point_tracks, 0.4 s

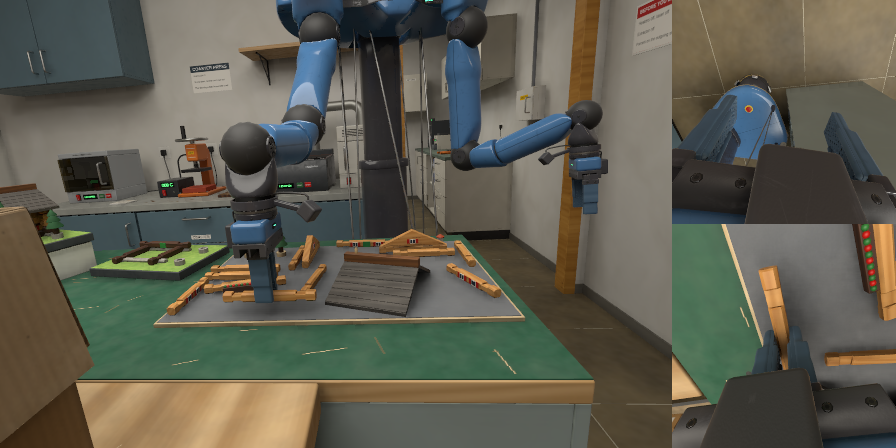R -111 108 567, 7 97 23, 11 -24 97, 13. L 637 -47 915, 13 98 17, -37 21 -91, 94. Base. Camera 271, -7 -97 -23
0: (255.8, 217.4, 0.539)
1: (262.0, 295.4, 0.551)
2: (268.1, 286.7, 0.583)
10: (582.9, 157.5, 0.894)
11: (589.7, 208.5, 0.863)
12: (577.9, 201.3, 0.967)
base: (0.000, 0.000, 0.000)

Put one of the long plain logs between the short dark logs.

0: (218.6, 205.3, 0.591)
1: (226.1, 275.5, 0.609)
2: (231.1, 271.2, 0.628)
10: (582.6, 157.3, 0.895)
11: (589.4, 208.2, 0.864)
12: (577.6, 201.2, 0.967)
